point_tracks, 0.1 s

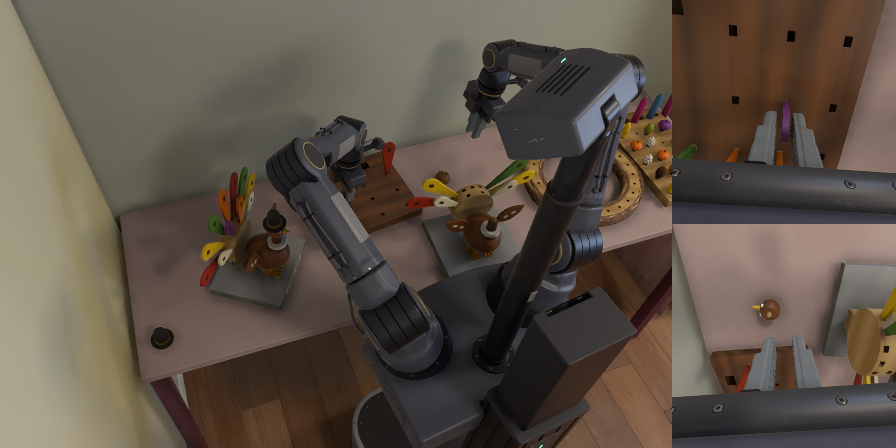R 351 -239 1573, -12 64 75, 41 72 -55, 16. L 31 -79 1617, 1 61 80, 41 72 -55, 14. Base. Camera 1318, 0 -61 -79
0: (487.1, 91.5, 1.483)
1: (468.8, 125.0, 1.583)
2: (476.3, 133.9, 1.564)
10: (347.3, 161.6, 1.522)
11: (349.6, 197.6, 1.608)
12: (344.1, 188.5, 1.626)
base: (0.000, 0.000, 0.000)

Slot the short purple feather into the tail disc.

10: (347.3, 161.8, 1.522)
11: (348.5, 195.8, 1.612)
12: (345.2, 190.5, 1.623)
